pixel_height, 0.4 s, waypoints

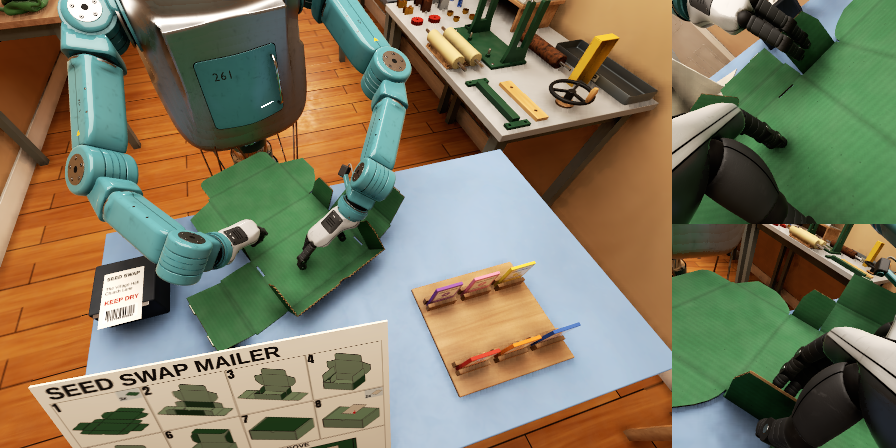R -211 613 369, -23 94 25, 74 1 67, 34, tips 15 23 124, 21 71 125, 4 71 125. L -29 652 380, -5 100 3, 79 2 61, 96, tips 15 11 124, 21 -99 126, 8 -108 124. Base. Camera 667, 0 82 57, 100 0 0

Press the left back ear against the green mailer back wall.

R239243054501500500501t500500500i500500500m500500500 L323252000502500498489t500492502i500500500m496506502 B500500500
